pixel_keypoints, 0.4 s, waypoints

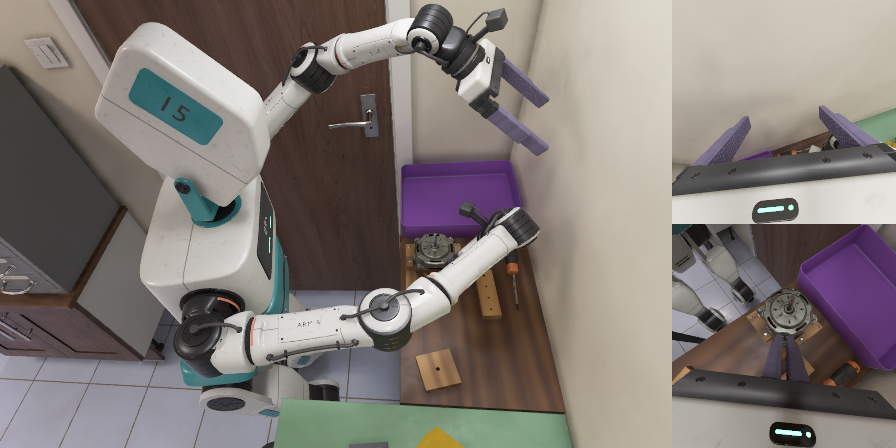R 290 87 1014, -17 31 94, 77 -55 32, 8. L 364 -183 753, 82 52 25, -30 75 -58, 128. Base. Camera 970, -15 -64 -75

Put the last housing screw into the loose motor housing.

R642534505615557506621550503 L652286500 B500500500
